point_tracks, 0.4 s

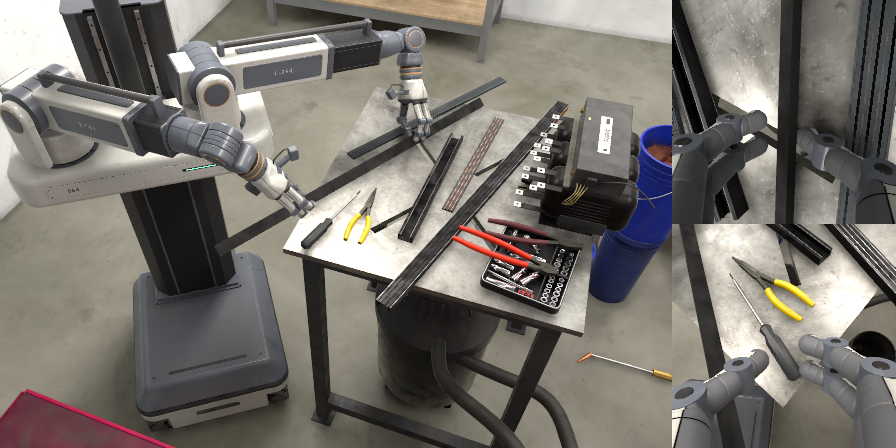R -71 -50 1248, 56 38 73, 39 66 -64, 23, tips 0 -21 145, 12 20 147, -12 20 146. L 208 -235 1573, 9 96 26, -53 -17 83, 22, tips 0 18 143, 12 -21 146, -12 -21 147. Camera 1010, -2 -69 -73
0: (264.7, 174.1, 1.160)
1: (298.0, 192.9, 1.262)
2: (305.2, 206.0, 1.234)
3: (0.000, -0.021, 0.145)
4: (0.012, 0.020, 0.147)
5: (-0.012, 0.020, 0.146)
10: (410.6, 88.8, 1.542)
11: (408.0, 134.3, 1.590)
12: (418.0, 135.1, 1.556)
13: (0.000, 0.018, 0.143)
14: (0.012, -0.021, 0.146)
15: (-0.012, -0.021, 0.147)

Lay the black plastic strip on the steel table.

0: (264.9, 174.2, 1.160)
1: (298.1, 193.0, 1.262)
2: (305.3, 206.0, 1.234)
4: (0.012, 0.019, 0.147)
10: (409.6, 87.2, 1.543)
11: (404.9, 132.6, 1.598)
12: (418.9, 133.7, 1.550)
13: (0.000, 0.034, 0.146)
14: (0.012, -0.022, 0.146)
15: (-0.012, -0.022, 0.146)
